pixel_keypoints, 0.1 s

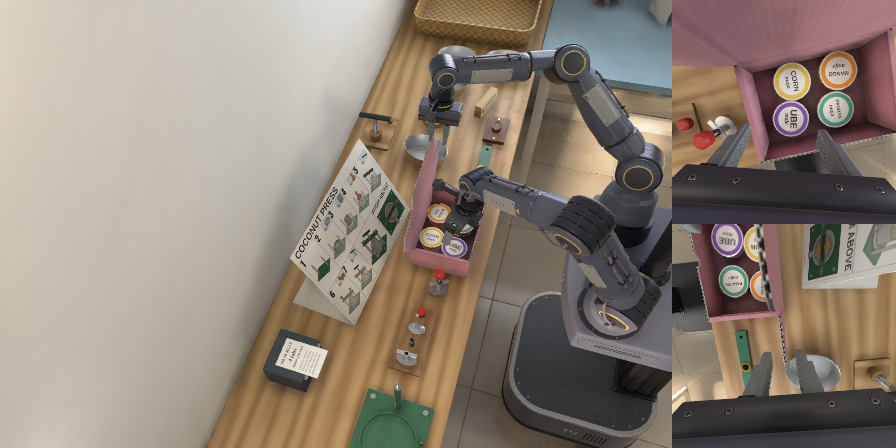R 289 -240 1657, 7 65 75, -93 -22 28, 28. L 319 14 1574, -6 48 87, 61 -67 42, 80. Base. Camera 1464, -10 -57 -81

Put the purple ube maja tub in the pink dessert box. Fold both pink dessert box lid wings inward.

R603322501609374501592369501 L625466484627484483601517487 B500500500
